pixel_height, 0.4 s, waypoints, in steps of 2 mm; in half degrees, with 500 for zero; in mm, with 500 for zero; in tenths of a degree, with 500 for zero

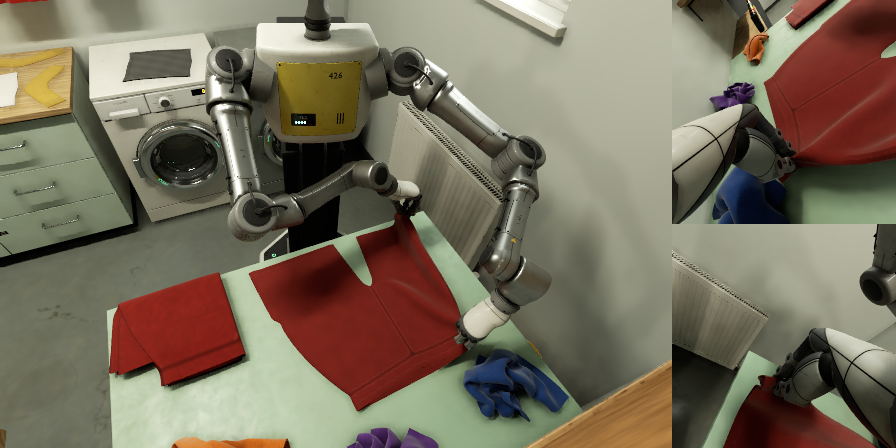R 257 838 805, 16 99 4, 96 -16 25, 0, tips 17 39 135, 25 53 135, 6 53 136, -11 52 132. L 374 878 408, 13 99 8, 84 -15 53, 1, tips 17 -39 135, 26 -55 136, 9 -57 136, -11 -52 132. Base. Camera 1748, 3 75 66, 100 -5 0

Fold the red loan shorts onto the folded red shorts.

R395205469502501492501t506545476i493476487m500485492 L462332442505498492499t507455475i492526486m497515492r500500500 B500500500
